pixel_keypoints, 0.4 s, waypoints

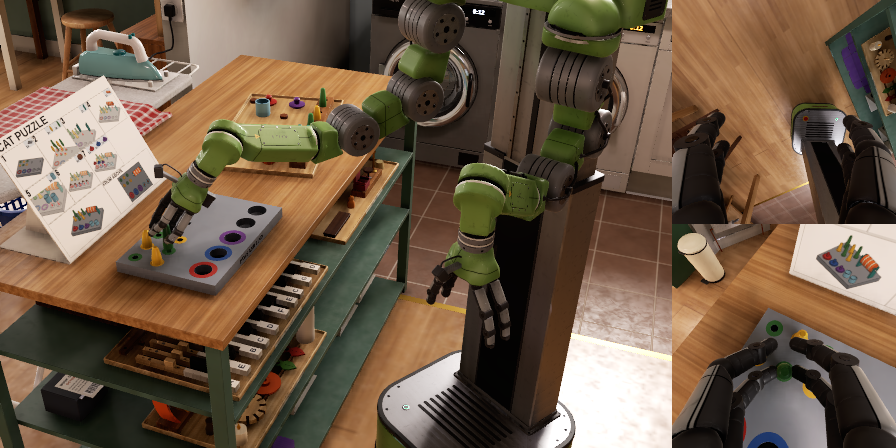R -377 15 1745, -59 72 35, -14 -53 84, 12, tips 18 -14 147, 18 14 147, -18 15 147, -18 -15 147. L 232 161 1430, 0 85 53, -59 -43 68, 126, tips 18 74 147, 18 -74 147, -18 -74 147, -18 74 147. Base. Camera 1016, 1 -85 -53

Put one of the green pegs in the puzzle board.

R355449501326516503327506500t500499500i500500500m500484493r500516493 L635550500601604500659666500 B500500500
